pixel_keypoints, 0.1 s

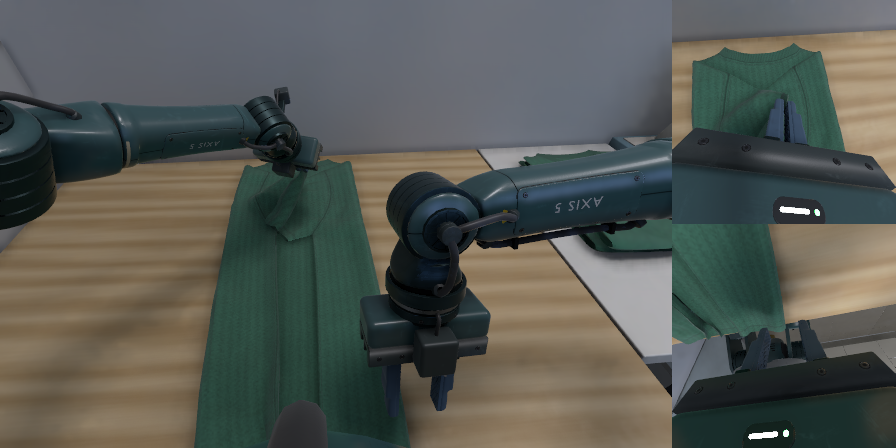R 84 185 353, 3 92 38, 99 -7 9, 40. L -71 -121 687, 15 12 98, 96 20 -17, 4. Base. Head -5 42. Camera 462, 0 -74 -67

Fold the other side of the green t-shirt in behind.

R585617499 L459394521479423518471420517 B500500500
